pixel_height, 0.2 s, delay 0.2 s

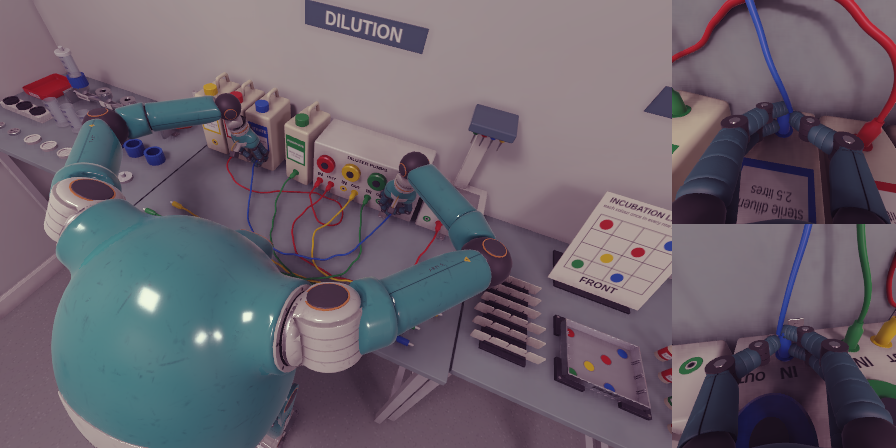R 232 731 685, -1 96 26, -91 -12 39, 2, tips 0 -12 143, 12 3 146, -12 12 145. L -210 732 878, 22 96 20, -92 13 38, 2, tips 0 13 143, 12 -1 145, -12 -11 144. Base. Camera 784, 6 76 64, 100 -8 0

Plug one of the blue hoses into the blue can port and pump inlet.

R390209053500500500498t500519489i500487490m500484492 L256160052500500500498t500479488i500510491m500514493 B499500500
